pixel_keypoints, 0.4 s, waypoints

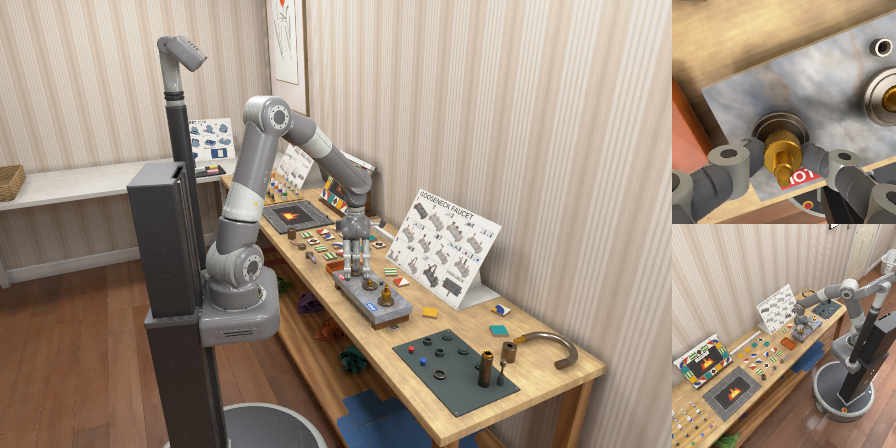R 65 131 1549, 1 94 34, 3 34 -94, 22, tips 0 -25 175, 30 95 176, 0 21 178, -30 94 176. Base. Camera 822, -1 -92 -39

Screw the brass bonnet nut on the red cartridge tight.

R518506499519553495517558504t500529487i500500500m500457476r500500500 B500500500
